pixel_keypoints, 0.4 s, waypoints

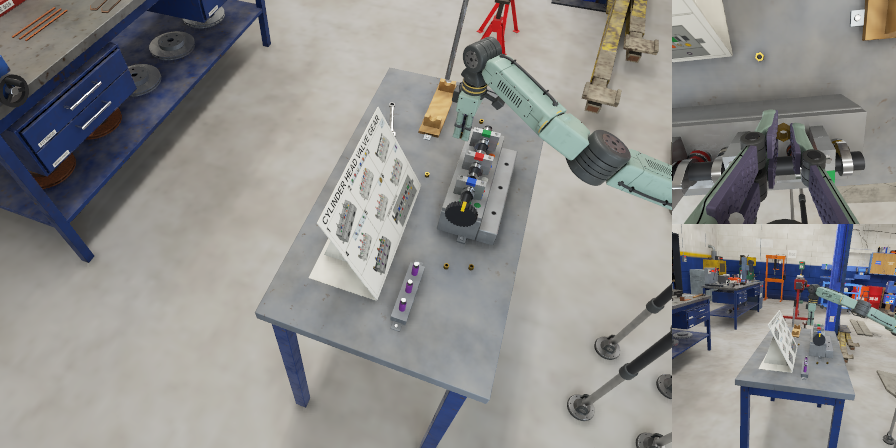R 359 -262 1353, 2 60 80, 46 -72 53, 11. Base. Camera 1107, -3 -60 -80

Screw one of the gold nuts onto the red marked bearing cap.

R638303474630361477628352475 B500500500
